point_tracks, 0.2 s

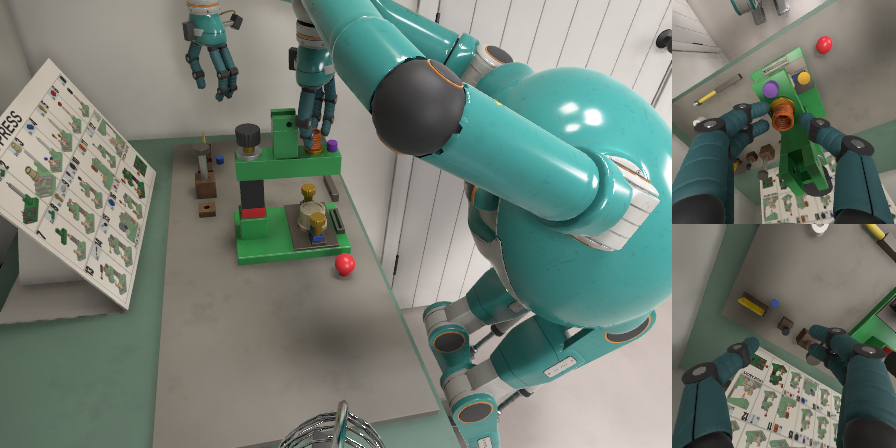R -253 -280 994, -5 79 61, 76 42 -49, 55, tips 0 -37 145, 12 35 147, -12 36 146. L -36 -152 807, -5 78 62, -30 58 -76, 32, tips 0 25 145, 12 -24 147, -12 -24 147. Base. Camera 599, 5 -79 -61
0: (204.5, 24.8, 0.921)
1: (199.8, 80.7, 1.012)
2: (223.2, 91.2, 0.975)
3: (0.000, -0.037, 0.145)
4: (0.012, 0.035, 0.147)
5: (-0.012, 0.036, 0.146)
10: (315.0, 59.4, 0.732)
11: (307.8, 138.1, 0.787)
12: (318.3, 124.4, 0.826)
13: (0.000, 0.025, 0.145)
14: (0.012, -0.024, 0.147)
15: (-0.012, -0.024, 0.147)
base: (0.000, 0.000, 0.000)

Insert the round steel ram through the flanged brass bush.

0: (204.4, 24.9, 0.921)
1: (199.7, 80.7, 1.012)
2: (223.1, 91.3, 0.975)
10: (315.1, 55.4, 0.728)
11: (307.9, 134.8, 0.783)
12: (318.4, 121.2, 0.823)
13: (0.000, 0.026, 0.145)
